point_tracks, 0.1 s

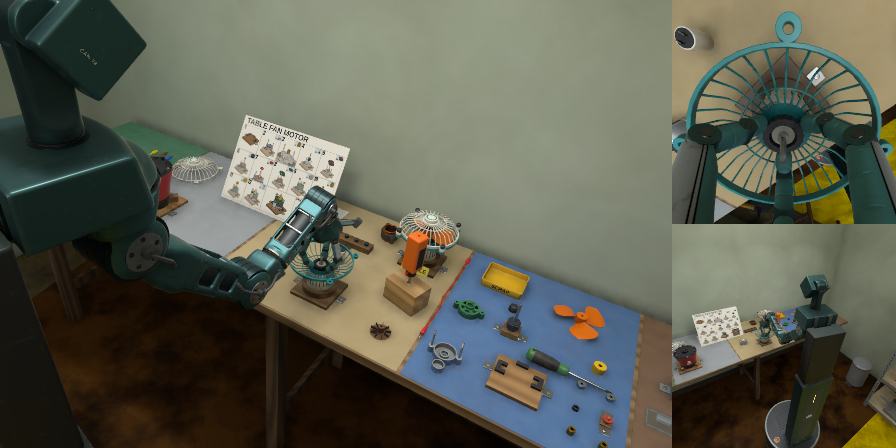R -39 103 1349, -8 82 56, -24 53 -81, 41, tips 0 -29 152, 25 14 153, -24 14 153. Base. Camera 1747, 7 -82 -56
0: (323.4, 224.7, 1.281)
1: (323.5, 254.5, 1.373)
2: (317.6, 267.7, 1.324)
3: (0.000, -0.029, 0.152)
4: (0.025, 0.014, 0.153)
5: (-0.024, 0.014, 0.153)
base: (0.000, 0.000, 0.000)

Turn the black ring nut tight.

0: (323.0, 224.6, 1.282)
1: (320.5, 253.7, 1.375)
2: (320.0, 268.5, 1.322)
3: (0.000, -0.032, 0.152)
4: (0.027, 0.015, 0.153)
5: (-0.025, 0.015, 0.153)
